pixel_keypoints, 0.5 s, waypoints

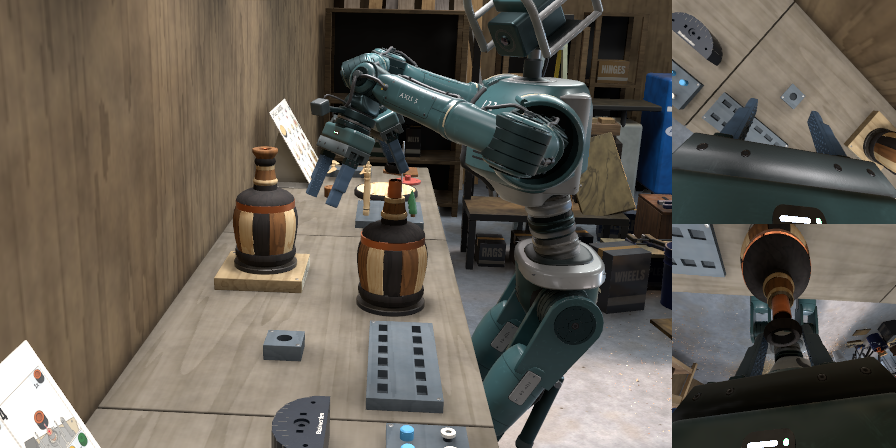R 129 -125 1626, 39 85 36, -27 -26 93, 48. L -22 -52 1352, -40 91 7, -44 -26 86, 71. Base. Camera 634, 2 -96 -27

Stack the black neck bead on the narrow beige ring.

R538336502565417504555410499 L514359500 B500500500
